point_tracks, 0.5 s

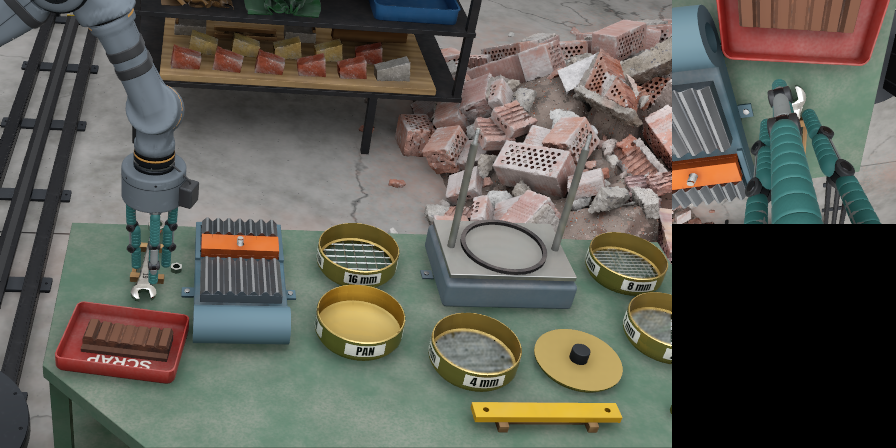R -309 68 1595, -13 81 57, -72 31 -61, 41. Camera 1842, 12 -81 -57
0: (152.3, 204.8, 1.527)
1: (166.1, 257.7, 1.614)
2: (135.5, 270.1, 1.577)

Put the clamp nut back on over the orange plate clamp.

0: (176.6, 178.5, 1.617)
1: (182.2, 229.1, 1.703)
2: (166.3, 241.3, 1.668)
